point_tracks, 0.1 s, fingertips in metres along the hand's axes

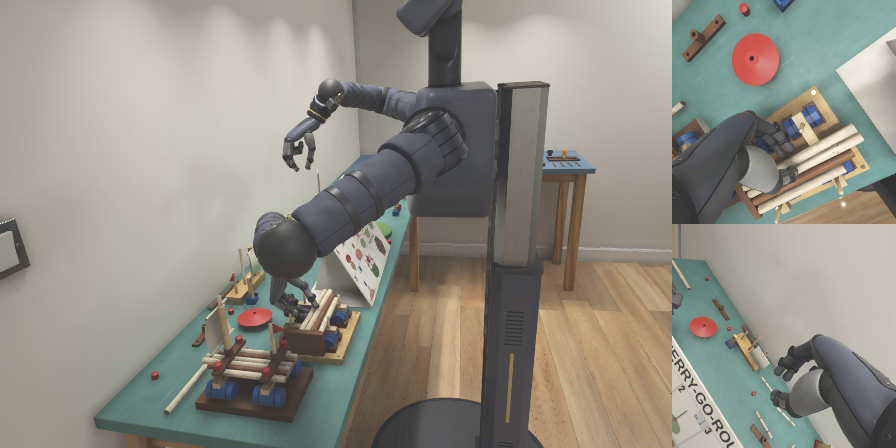R -99 -167 1297, 7 94 33, -98 14 -17, 18, tips 14 30 125, 24 63 125, 7 63 125, -10 40 66, -21 39 60. L -65 202 1083, 73 68 11, 66 -65 -39, 19, tips 15 -30 125, 24 -63 125, 7 -63 125, -10 -41 64, -22 -39 57. Base. Camera 620, -7 -94 -33
0: (296.5, 122.4, 1.257)
1: (307.2, 164.0, 1.301)
2: (294.2, 165.5, 1.294)
3 thumb: (0.014, 0.030, 0.125)
4 index: (0.024, 0.063, 0.125)
5 middle: (0.007, 0.063, 0.125)
6 ring: (-0.010, 0.040, 0.066)
7 little: (-0.021, 0.039, 0.060)
10: (270.8, 274.2, 1.070)
11: (313.2, 302.7, 1.075)
12: (303.0, 311.9, 1.090)
13 thumb: (0.015, -0.030, 0.125)
14 index: (0.024, -0.063, 0.125)
15 middle: (0.007, -0.063, 0.125)
16 ring: (-0.010, -0.041, 0.064)
17 little: (-0.022, -0.039, 0.057)
base: (0.000, 0.000, 0.000)

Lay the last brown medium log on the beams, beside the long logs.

0: (296.5, 122.4, 1.257)
1: (307.3, 164.0, 1.301)
2: (294.1, 165.5, 1.294)
3 thumb: (0.015, 0.030, 0.125)
5 middle: (0.007, 0.064, 0.125)
6 ring: (-0.010, 0.040, 0.065)
10: (268.8, 272.0, 1.069)
11: (311.2, 300.6, 1.074)
12: (301.0, 309.9, 1.090)
16 ring: (-0.010, -0.041, 0.066)
17 little: (-0.021, -0.039, 0.059)
